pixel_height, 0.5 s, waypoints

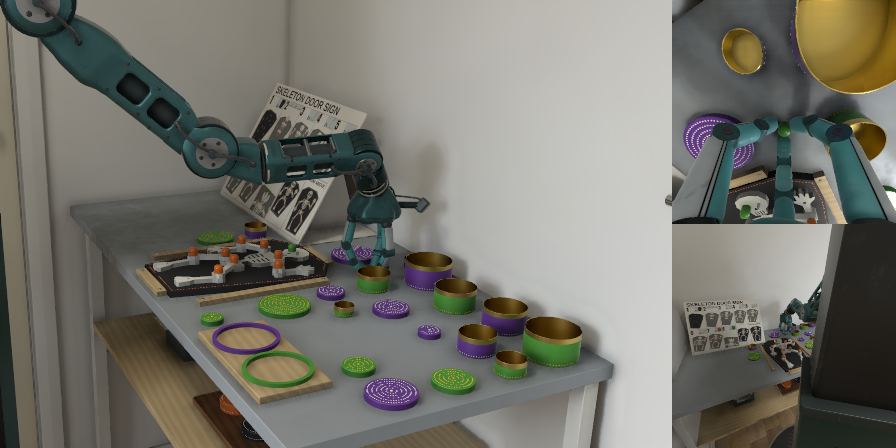R 87 578 1567, 0 100 0, -44 0 -90, 19, tips 0 -18 152, 15 9 152, -15 9 152. Base. Camera 593, 1 30 95, 100 -4 0

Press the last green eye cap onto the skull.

R370265014500500500481t500513496i485492494m515492494
